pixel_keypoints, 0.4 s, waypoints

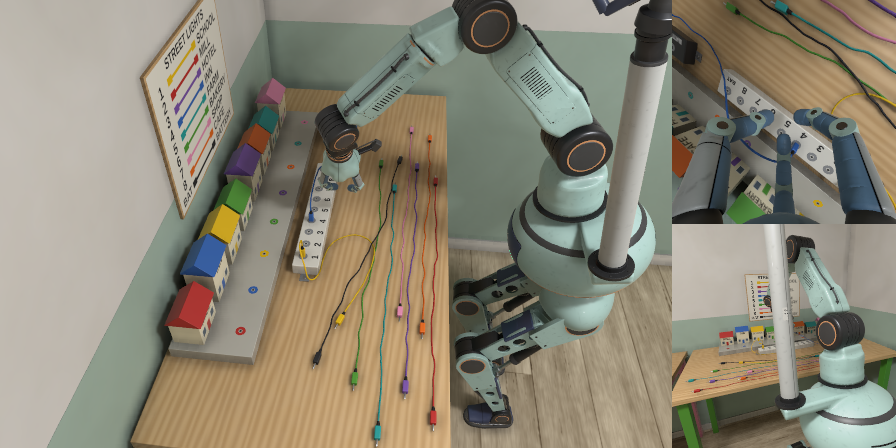R 18 -103 1403, 6 38 92, -12 92 -37, 28, tips 0 -22 147, 19 10 147, -19 11 147. Base. Camera 1790, -2 -72 -69

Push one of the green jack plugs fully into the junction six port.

R537392576539384568538410583t500500500i500500500m501501500
